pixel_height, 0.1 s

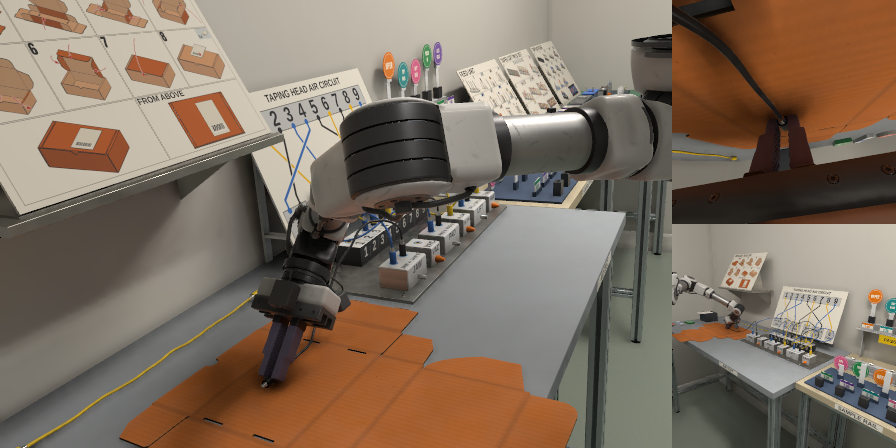R -122 439 754, -36 71 -61, 87 1 -50, 11. Base. Camera 458, -3 30 95, 100 9 0

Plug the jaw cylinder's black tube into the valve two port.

R272370017500500500489 B500500500
